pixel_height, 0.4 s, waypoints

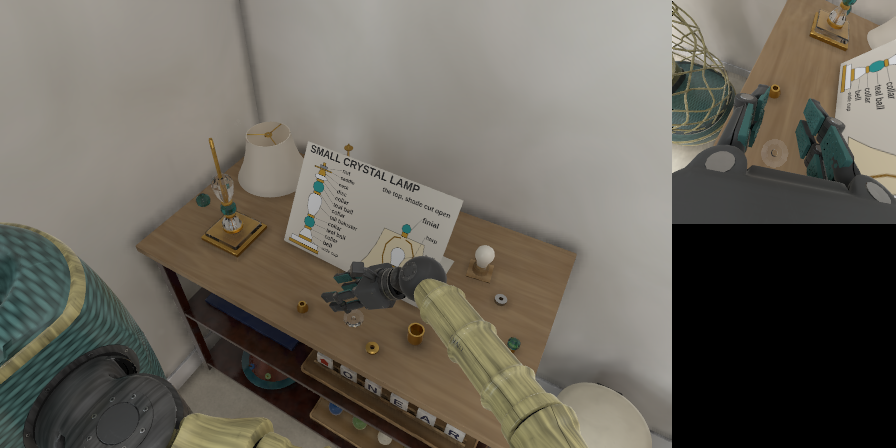R -14 839 622, -68 64 37, 47 -1 88, 45. Base. Camera 943, -2 71 70, 100 3 0

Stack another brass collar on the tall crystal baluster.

R371330071499519500500 B500500500
